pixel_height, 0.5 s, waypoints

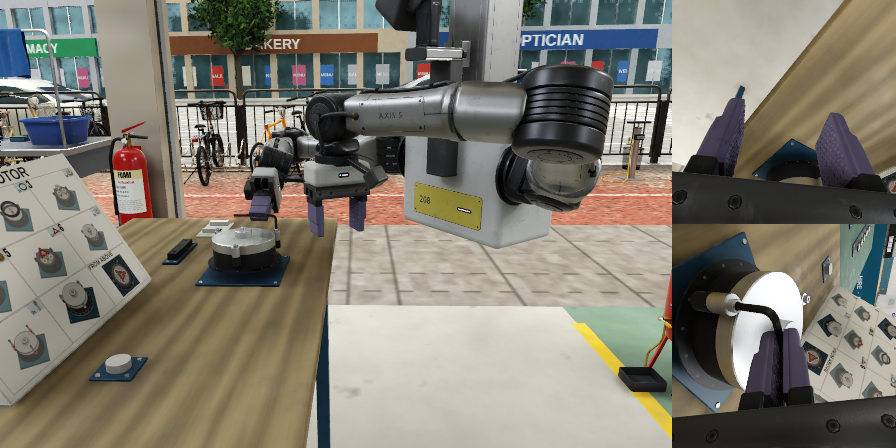R -170 281 1076, -12 49 -86, -5 -87 -49, 4. L -1 230 805, 0 100 0, -91 0 -40, 60. Base. Camera 399, 0 27 96, 100 1 0

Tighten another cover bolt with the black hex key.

R259213116501503500496 L337223170 B500500500
